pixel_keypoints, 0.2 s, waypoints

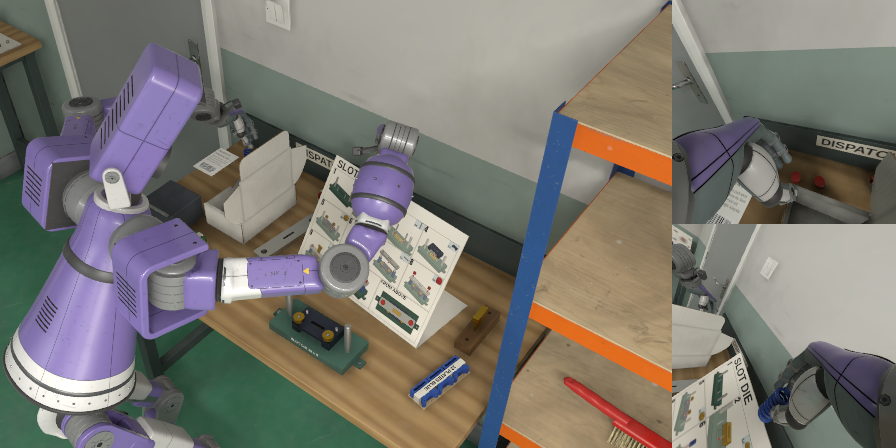R 110 -145 1712, 1 56 83, 0 -83 56, 20, tips 15 28 125, 25 62 126, 6 64 125, -10 44 56. L -237 -231 2089, 44 72 53, -3 61 -80, 29, tips 15 -25 125, 24 -69 125, 6 -69 125, -10 -40 66. Base. Camera 1398, -1 -74 -67

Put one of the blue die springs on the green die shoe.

R550352500547410502547398497t502513497i498490497m500497499r500499500 L393323500414381501416369498t500500500i500500500m500500500r500500499 B500528476
